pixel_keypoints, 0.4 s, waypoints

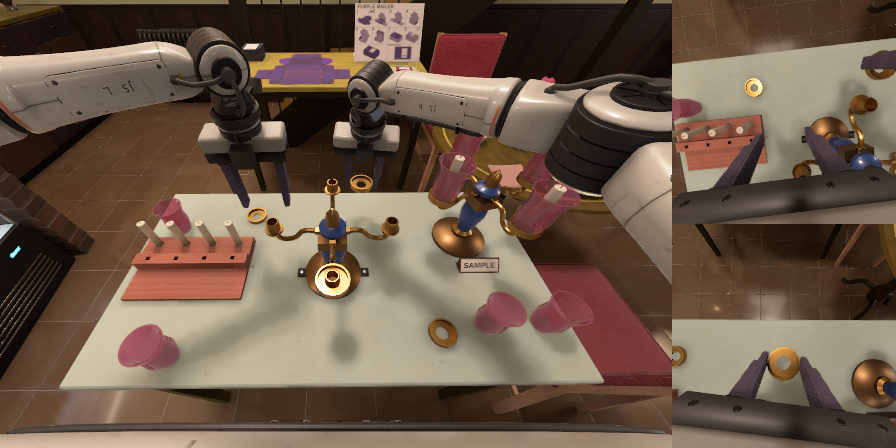R 66 -113 629, 3 42 91, 99 10 -9, 57. L -148 -52 515, 0 58 81, 100 -4 3, 76. Base. Head 0 50. Camera 552, 0 -64 -77

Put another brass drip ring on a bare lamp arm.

R507333264490403305522404313 L405416766436462732400469719 B500500500
